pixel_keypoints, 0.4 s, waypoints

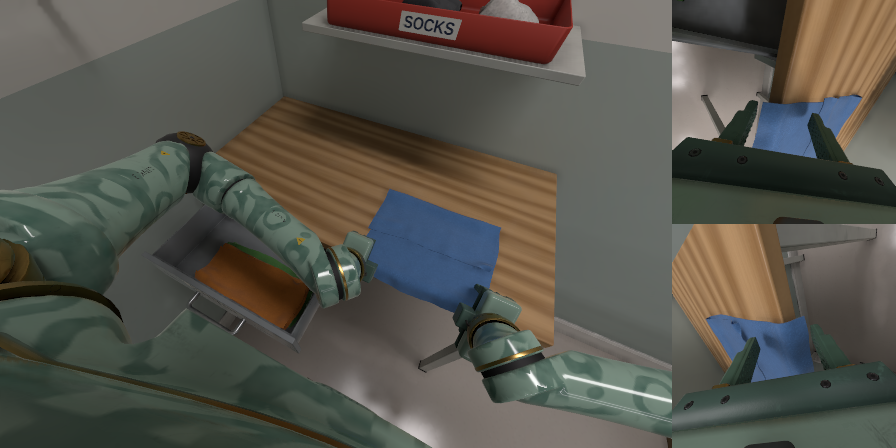R 266 162 498, 29 -2 96, -37 92 13, 66. L 57 72 562, 30 -1 95, 36 -93 -12, 66. Base. Head 26 54. Camera 1303, 0 -58 -81

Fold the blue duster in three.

R655663481643603489630644482 L510558482529526489519564483 B500500500
